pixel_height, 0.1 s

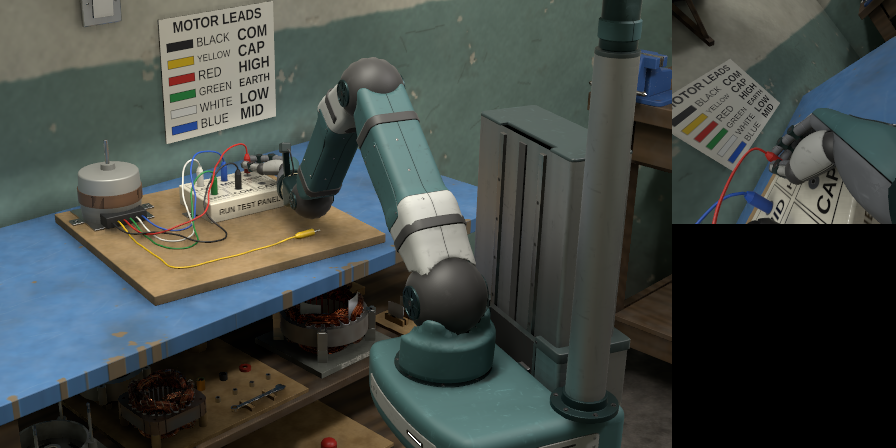R -170 677 2001, -87 3 49, 50 11 86, 7, tips 15 35 124, 23 55 125, 6 57 125. Base. Camera 760, 0 37 93, 100 0 0

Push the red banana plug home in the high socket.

R250162085501500500493t500499500i501501500m500501500 B500500500
